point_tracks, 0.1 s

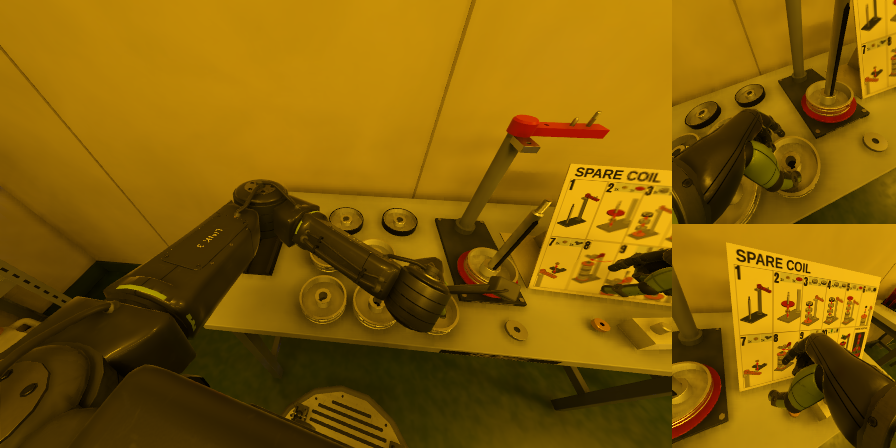R 537 103 432, -21 39 89, 71 -57 42, 29, tips 15 16 124, 15 77 126, 6 43 74, -10 41 66, -22 40 59. L 217 150 472, 43 68 60, -16 71 -69, 40, tips 15 -9 124, 15 -85 125, 6 -44 74, -10 -41 66, -21 -39 59. Base. Head 17 45. Camera 516, 0 -70 -71
0: (723.4, 261.7, 0.324)
1: (611.2, 285.4, 0.421)
2: (616.0, 268.4, 0.442)
3: (0.015, 0.016, 0.124)
4: (0.015, 0.077, 0.126)
5: (0.006, 0.043, 0.074)
6: (-0.010, 0.041, 0.066)
7: (-0.022, 0.040, 0.059)
10: (427.6, 261.4, 0.400)
11: (440.2, 307.8, 0.451)
12: (435.7, 281.5, 0.492)
13: (0.015, -0.009, 0.124)
14: (0.015, -0.085, 0.125)
15: (0.006, -0.044, 0.074)
16: (-0.010, -0.041, 0.066)
17: (-0.021, -0.039, 0.059)
base: (0.000, 0.000, 0.000)
head: (0.302, 0.792)

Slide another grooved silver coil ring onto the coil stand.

0: (723.1, 261.8, 0.325)
1: (611.1, 285.3, 0.422)
2: (615.9, 268.5, 0.442)
5: (0.006, 0.043, 0.073)
6: (-0.010, 0.041, 0.067)
10: (425.6, 265.0, 0.407)
11: (438.1, 310.6, 0.458)
12: (433.8, 284.2, 0.500)
13: (0.015, -0.009, 0.125)
15: (0.007, -0.044, 0.074)
